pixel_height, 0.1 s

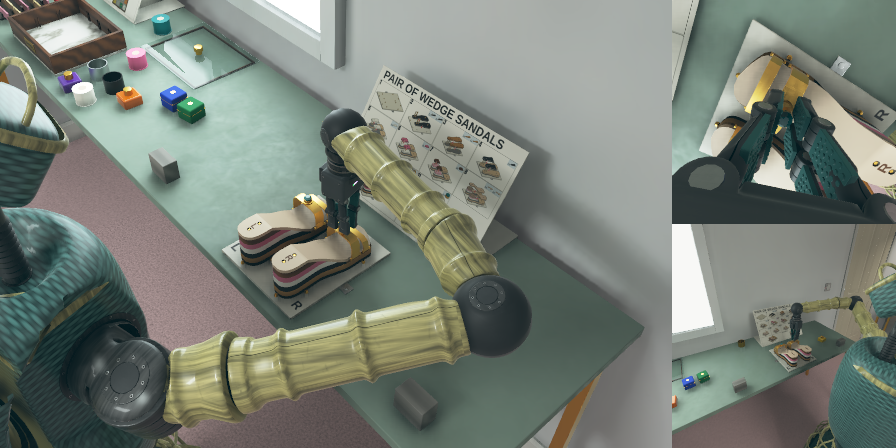R 16 1027 1056, 0 100 0, -59 0 -81, 13. Base. Camera 1138, 0 70 71, 100 0 0

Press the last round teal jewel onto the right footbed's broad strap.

R342220110500500500492 B500500500
